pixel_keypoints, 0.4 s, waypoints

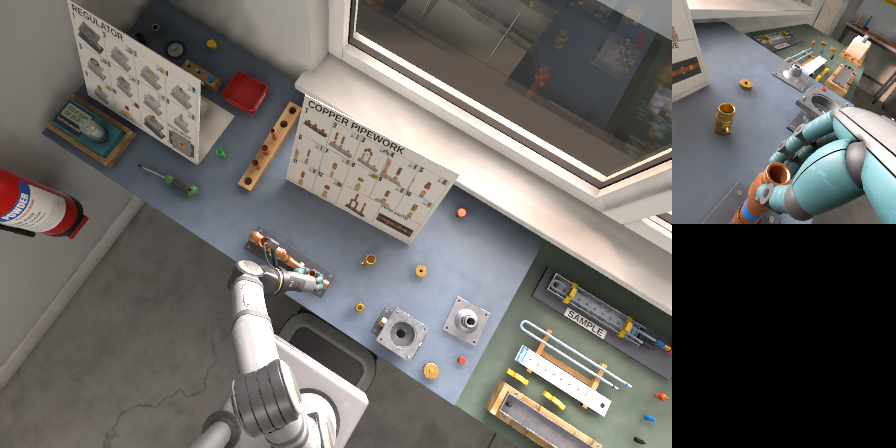R -62 126 1029, 16 -13 98, 90 42 -9, 15, tips 13 26 104, 18 54 105, 3 53 105. Base. Camera 1176, 2 -19 -98

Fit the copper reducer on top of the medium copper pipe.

R463592508472570507478575508t500504498i500498500m500499499 B500500500
